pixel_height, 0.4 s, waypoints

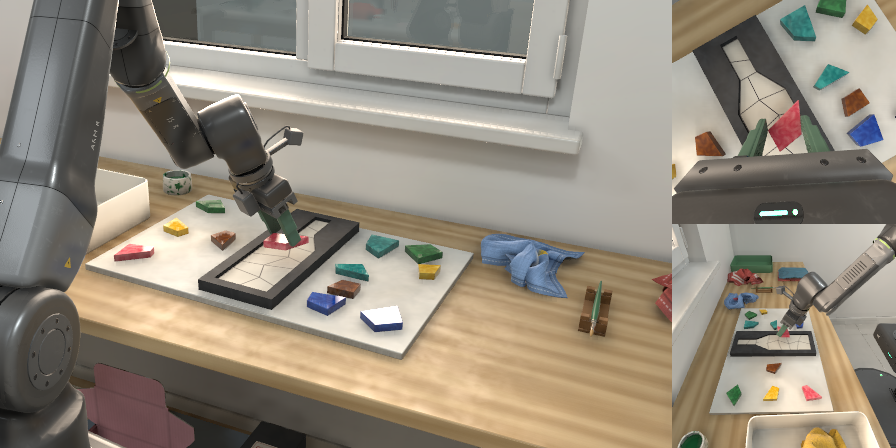R -72 523 1142, 34 90 28, 64 0 -77, 46. Base. Camera 605, 1 41 91, 100 -3 0

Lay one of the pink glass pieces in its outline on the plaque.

R261234068500502500490
